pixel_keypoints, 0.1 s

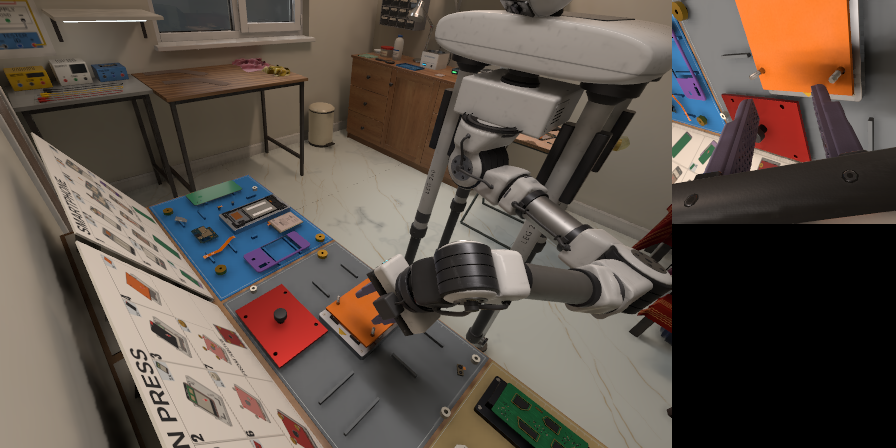R 63 146 564, -42 39 82, 53 84 -13, 43. Base. Camera 556, 7 -79 -61

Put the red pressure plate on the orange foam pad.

R532575523494592520517639501 B500500500
